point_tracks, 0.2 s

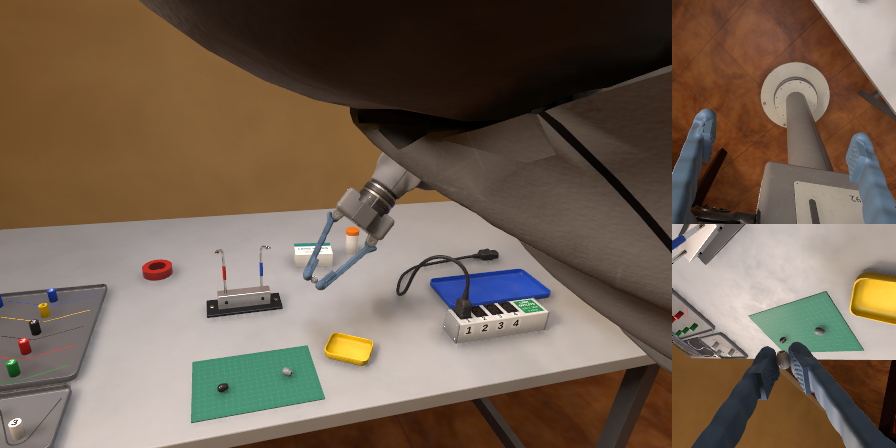R -35 94 769, -61 79 -6, 79 61 0, 11. L 153 -42 349, -4 91 41, 59 -31 75, 124. Camera 530, 4 -91 -40
0: (356.9, 222.4, 0.776)
1: (307.9, 271.4, 0.769)
2: (322.0, 282.3, 0.769)
10: (567.2, -0.2, 0.300)
11: (549.0, 152.6, 0.403)
12: (500.7, 193.0, 0.295)

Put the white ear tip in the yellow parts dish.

0: (363.4, 236.0, 0.739)
1: (332.5, 296.8, 0.764)
2: (342.8, 302.0, 0.759)
10: (567.4, -0.2, 0.300)
11: (549.0, 152.6, 0.403)
12: (500.6, 193.0, 0.295)
